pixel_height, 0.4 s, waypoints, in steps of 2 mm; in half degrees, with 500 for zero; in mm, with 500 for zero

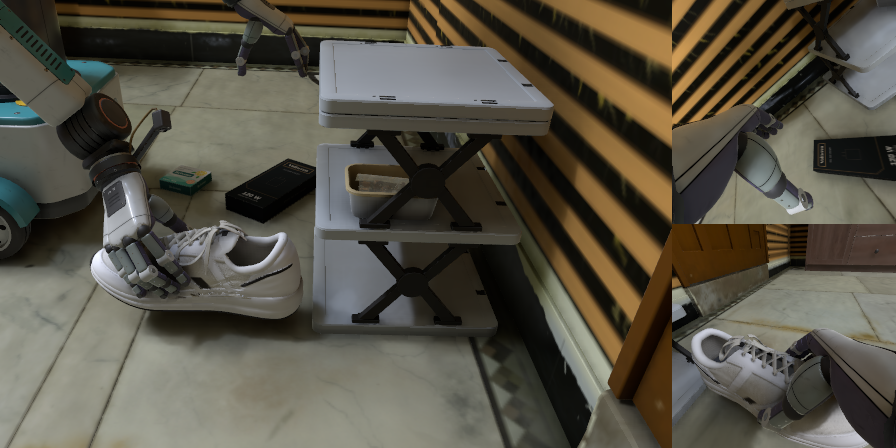R -181 437 612, 62 78 1, 0 1 -100, 74, tips 15 -2 123, 22 86 123, 4 89 123, -12 90 119, -28 98 100. L -103 300 1046, 0 100 0, -100 0 -3, 93, tips 15 10 122, 21 -103 119, 4 -105 123, -13 -106 119, -28 -102 98. Camera 528, 2 52 86, 100 -5 0

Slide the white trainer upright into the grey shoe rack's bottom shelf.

R222242043502492499486t502540496i499477499m501489499r500494500l500500500 L272069114
